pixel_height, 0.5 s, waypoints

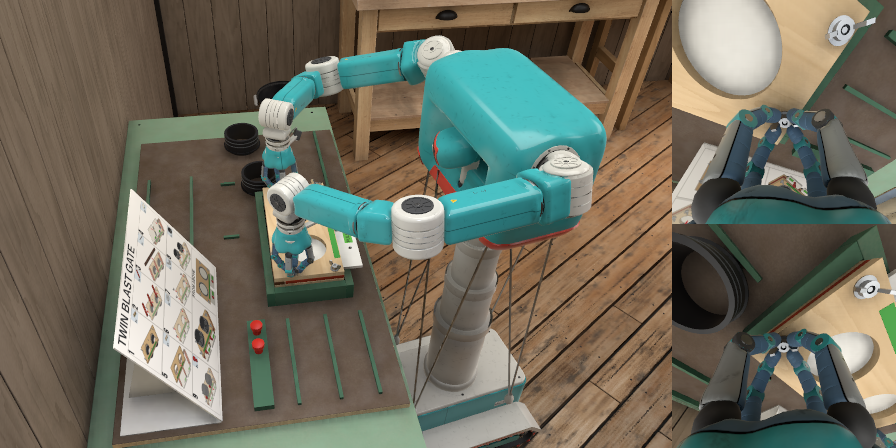R -123 1035 1311, 1 100 1, 26 0 -96, 14, tips 0 -14 123, 14 0 123, 0 14 123, -14 0 123. L -75 1035 1012, 1 100 0, 99 -1 -14, 14, tips 0 14 123, 14 0 123, 0 -13 123, -14 0 123. Base. Camera 1135, 1 67 75, 100 -2 0

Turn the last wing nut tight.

R279178118500410500499t500500500i500500500m500500500r502500499 L292261118499411500498t500499500i500500500m500501501r500500500 B499500500
